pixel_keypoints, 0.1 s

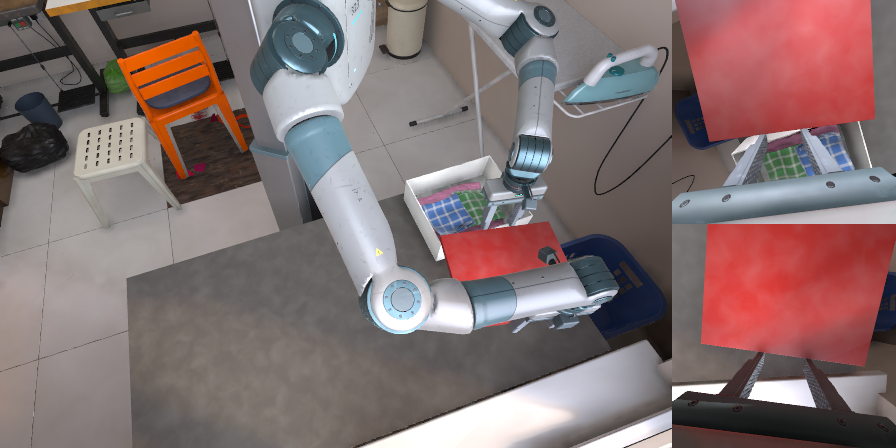R 444 225 899, 6 50 86, 99 -13 0, 71. L 425 -2 1046, 8 56 83, -99 13 0, 61. Base. Camera 1048, -7 -53 -85

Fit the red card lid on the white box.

R710599522671630520707621521 L667443513641490510670483512 B500500500
